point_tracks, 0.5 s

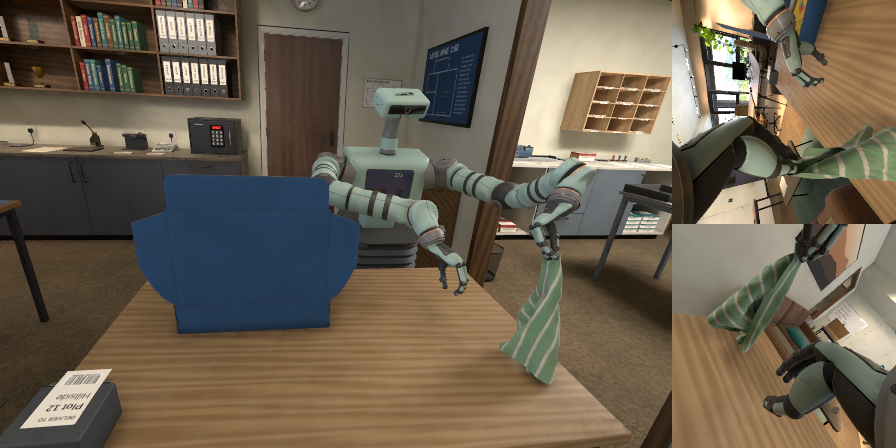R 291 159 807, 5 98 18, 49 13 -86, 30, tips 12 18 104, 18 61 106, 3 61 105. L 470 67 701, 8 97 -24, 98 -3 22, 0, tips 11 -34 105, 18 -42 105, 4 -39 106. Base. Camera 566, 5 -94 -35
0: (451.5, 239.9, 0.786)
1: (443.2, 283.5, 0.829)
2: (459.1, 289.4, 0.786)
3: (0.012, 0.018, 0.104)
4: (0.018, 0.061, 0.106)
5: (0.003, 0.061, 0.105)
10: (537.6, 201.5, 0.729)
11: (554.3, 253.6, 0.703)
12: (546.7, 254.1, 0.699)
13: (0.011, -0.034, 0.105)
14: (0.018, -0.042, 0.105)
15: (0.004, -0.039, 0.106)
base: (0.000, 0.000, 0.000)

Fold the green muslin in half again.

0: (451.6, 239.8, 0.785)
1: (443.2, 283.4, 0.828)
2: (459.2, 289.4, 0.785)
3: (0.013, 0.018, 0.104)
10: (537.6, 201.7, 0.730)
11: (554.5, 253.8, 0.703)
12: (546.9, 254.3, 0.699)
13: (0.015, -0.058, 0.094)
14: (0.016, -0.027, 0.099)
15: (0.004, -0.031, 0.102)
